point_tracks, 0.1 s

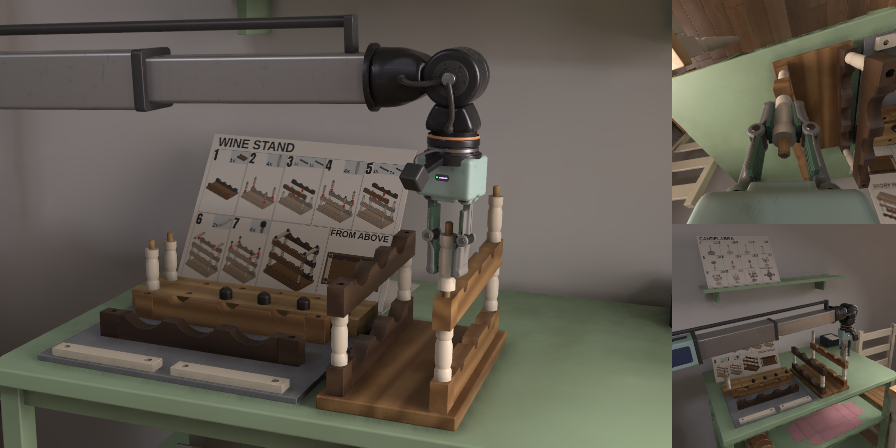R 138 47 1207, -2 97 22, -84 -14 52, 20. Camera 1336, 1 -97 -23
0: (451.2, 165.4, 1.180)
1: (461.3, 263.6, 1.196)
2: (431.9, 258.5, 1.217)

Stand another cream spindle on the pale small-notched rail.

0: (450.8, 174.0, 1.182)
1: (453.6, 270.6, 1.204)
2: (438.7, 267.9, 1.214)
